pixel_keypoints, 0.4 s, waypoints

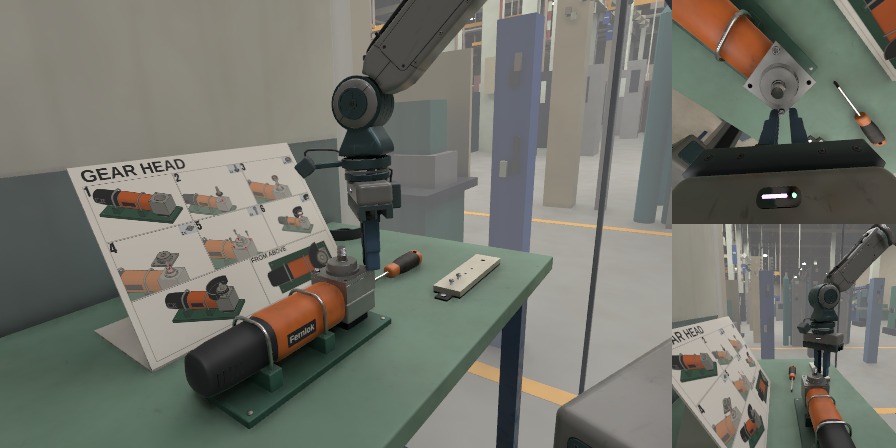R 53 52 610, 7 97 24, -10 -24 97, 15. Base. Camera 313, -6 -97 -25

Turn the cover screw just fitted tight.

R531437467536564473533553468 B501500496
